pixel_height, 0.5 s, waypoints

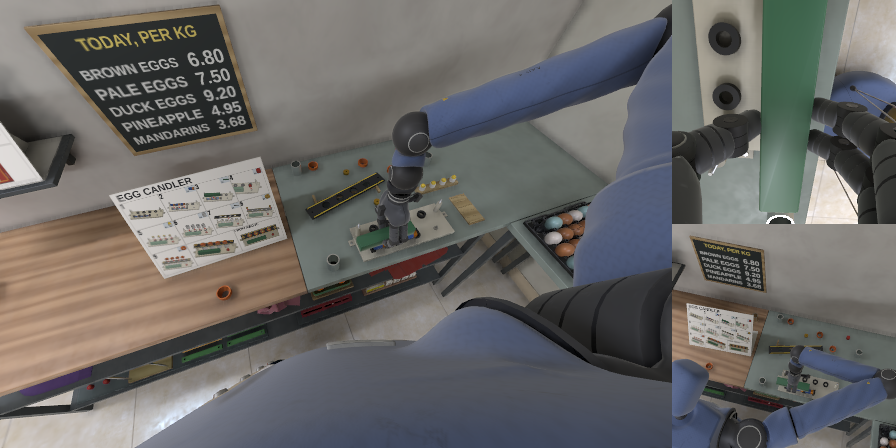R 161 689 424, -1 100 -1, 35 0 -94, 34, tips 0 -28 176, 15 29 177, -15 29 178. Base. Head -14 56. Camera 789, 0 83 55, 100 0 0

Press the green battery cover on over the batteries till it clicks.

R397230084501503499485t500535484i500472489m500471489 B500500500
